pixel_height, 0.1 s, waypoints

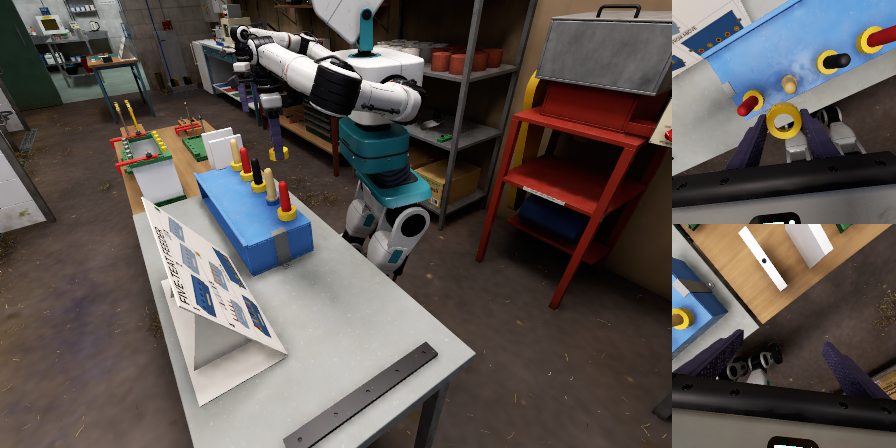R -368 367 1434, 0 100 0, 21 0 98, 128. L -182 365 895, 0 100 -1, -26 1 97, 53. Base. Camera 643, -3 57 82, 100 4 0

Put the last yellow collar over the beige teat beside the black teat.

R252103275500499499500 L278158250501502500492 B500500500
